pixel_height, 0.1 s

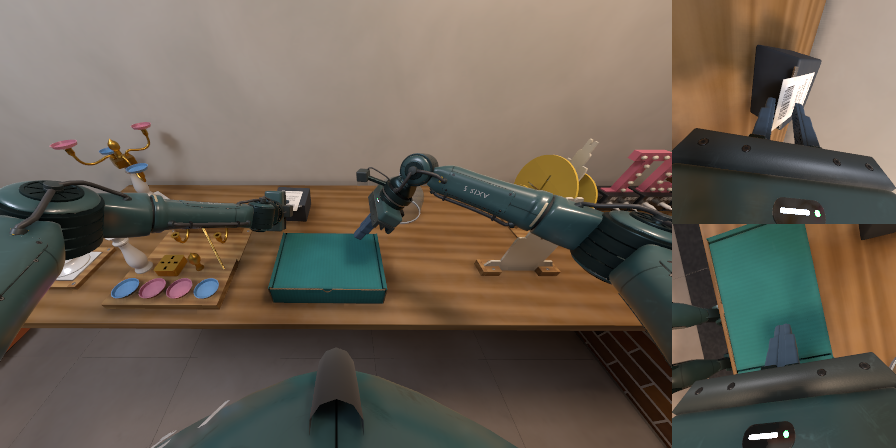R 60 392 410, -51 86 2, 3 0 100, 0. L -165 441 585, 6 52 85, 3 -85 52, 25. Base. Head 0 41. Camera 525, 0 66 75, 100 0 0

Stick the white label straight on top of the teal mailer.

R359233133500500500501 L284206084500500500495 B500500500
